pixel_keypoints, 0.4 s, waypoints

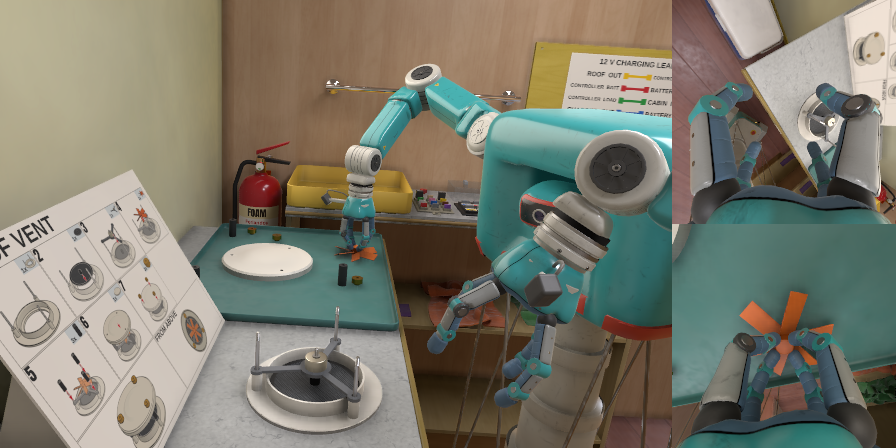R 51 52 1302, -7 95 29, 89 -7 45, 17, tips 0 -14 123, 16 0 123, 0 16 123, -15 0 123. L 140 130 512, -51 81 29, -82 -35 -46, 90, tips 0 52 124, 51 0 123, 0 -51 123, -51 0 123. Base. Camera 454, 6 -96 -29

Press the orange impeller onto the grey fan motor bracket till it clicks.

R523453496516523499522522493t500513493i482500490m500482490r518500490 L716552500597673498677714502t500500500i500500500m500500500r500500500 B500500500
